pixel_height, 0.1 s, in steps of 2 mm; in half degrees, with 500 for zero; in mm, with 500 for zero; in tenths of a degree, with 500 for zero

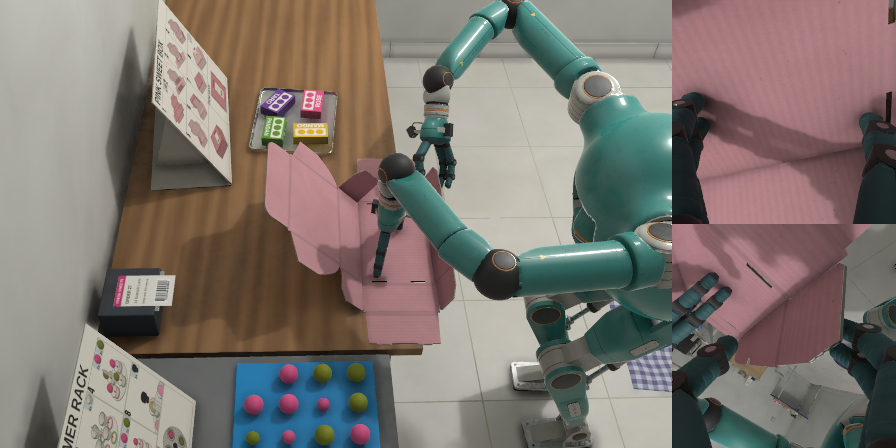R 266 1238 1269, -3 69 -73, 69 54 48, 79, tips 0 -49 145, 12 48 147, -12 48 147. L 153 1278 1095, 0 100 0, -31 0 -95, 126, tips 0 75 146, 12 -74 147, -12 -73 147. Base. Camera 2094, 2 74 67, 100 -3 0

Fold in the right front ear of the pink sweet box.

R431179426490490503501t500500500i500500500m500500500 L386249404499501499490t500495502i500506501m500504502 B500500500
